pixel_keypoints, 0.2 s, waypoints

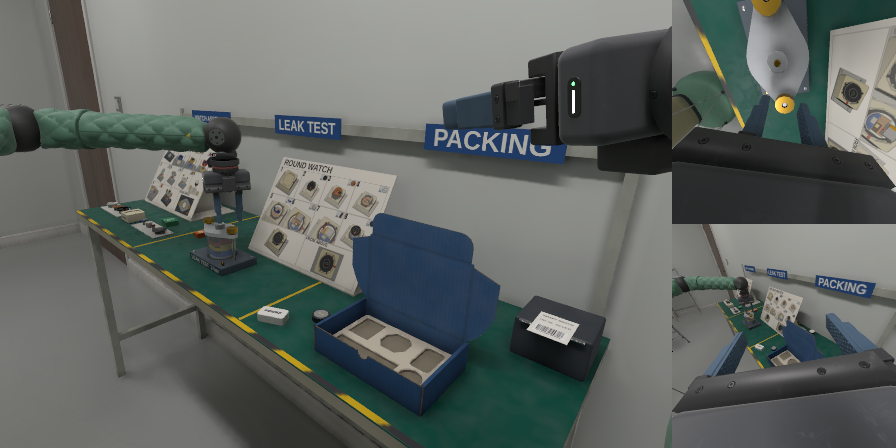R 148 -93 294, -19 -21 96, 97 -20 15, 110. L -278 -18 995, -1 95 31, 91 -12 40, 40. Base. Camera 438, 1 -95 -31

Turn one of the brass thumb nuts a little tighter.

R857281500612337500761300500 L392426497405491505385498489 B500499500
